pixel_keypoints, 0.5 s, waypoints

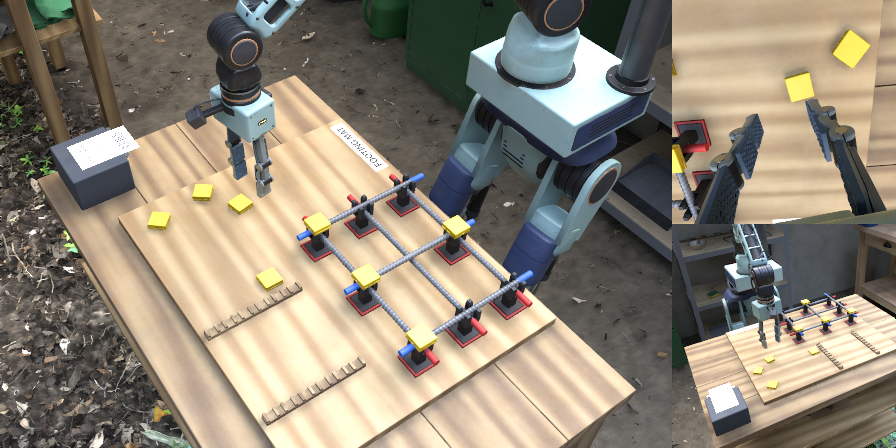R -150 -85 1355, 1 68 74, -70 -52 49, 52. Base. Camera 1893, 0 -68 -73

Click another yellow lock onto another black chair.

R395367523414457522389428521 B500500500
